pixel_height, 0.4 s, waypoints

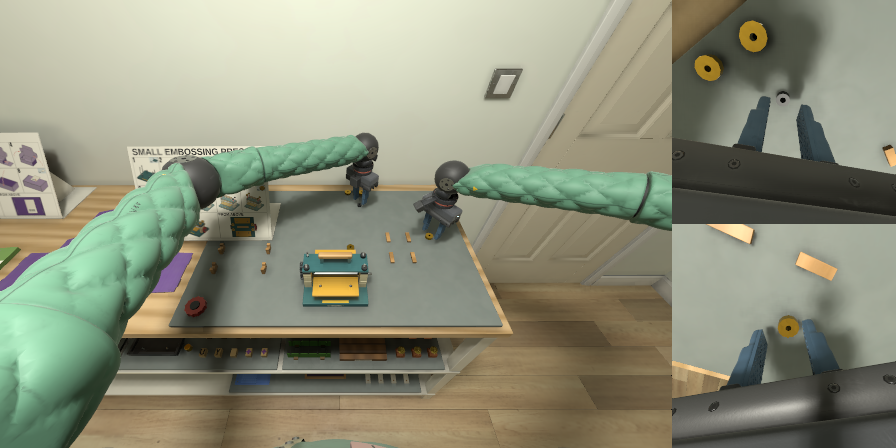R 309 611 576, 0 100 0, -57 0 82, 39. L 88 615 746, 0 100 0, 70 0 -71, 30. Base. Camera 665, 0 71 71, 100 0 0

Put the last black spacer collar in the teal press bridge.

R431230054 L358202027 B500500500
